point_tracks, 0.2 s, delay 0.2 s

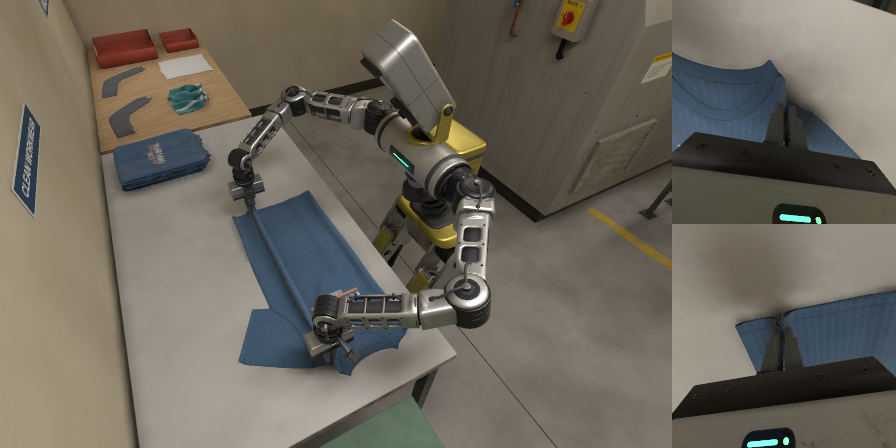R -303 -58 1365, 1 70 71, 89 -33 32, 5. L -16 336 973, 1 70 71, -89 33 -31, 4. Base. Camera 973, -1 -70 -71
0: (244.2, 180.7, 1.279)
1: (246.9, 207.9, 1.361)
2: (253.5, 205.7, 1.369)
10: (327.7, 331.4, 0.888)
11: (324.5, 357.0, 0.969)
12: (333.1, 352.8, 0.977)
base: (0.000, 0.000, 0.000)

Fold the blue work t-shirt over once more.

0: (253.6, 165.9, 1.260)
1: (255.6, 194.5, 1.342)
2: (262.8, 192.2, 1.350)
10: (343.8, 313.8, 0.868)
11: (339.1, 341.5, 0.950)
12: (348.3, 337.1, 0.958)
